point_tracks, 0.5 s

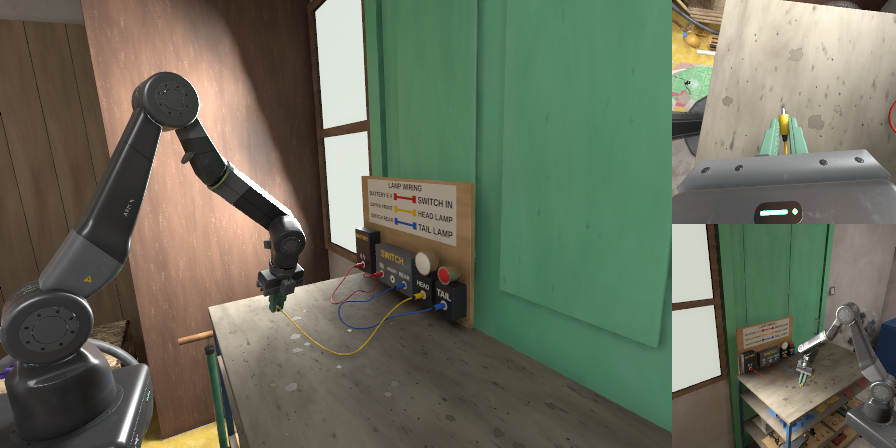R -159 219 961, -20 84 50, 78 -18 60, 13. Base. Camera 450, -7 -98 -20
0: (281.0, 270.0, 0.900)
1: (270.1, 306.7, 0.951)
2: (280.8, 302.8, 0.971)
base: (0.000, 0.000, 0.000)

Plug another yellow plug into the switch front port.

0: (289.7, 254.9, 0.897)
1: (286.1, 289.8, 0.963)
2: (293.4, 288.4, 0.969)
